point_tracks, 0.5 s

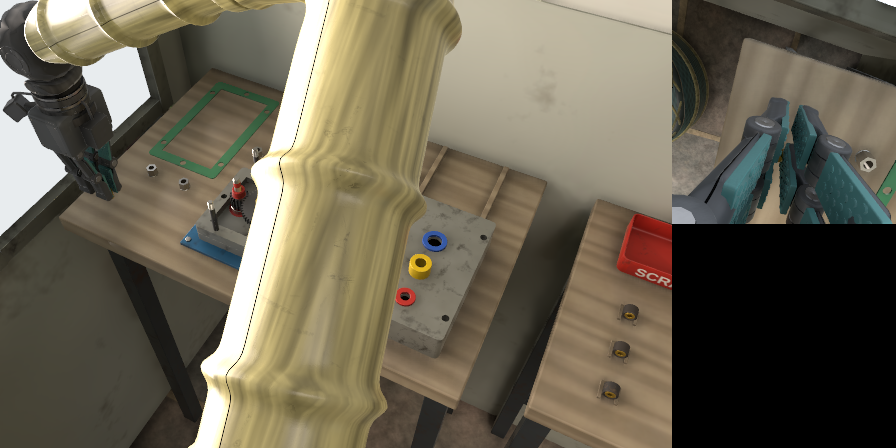R -336 -60 891, 0 64 77, 44 -69 57, 7. Camera 707, 0 -63 -77
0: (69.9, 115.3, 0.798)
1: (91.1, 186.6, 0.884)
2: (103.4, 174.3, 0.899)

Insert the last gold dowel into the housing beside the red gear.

0: (152.1, 93.8, 0.769)
1: (167.2, 168.4, 0.855)
2: (175.9, 159.0, 0.867)
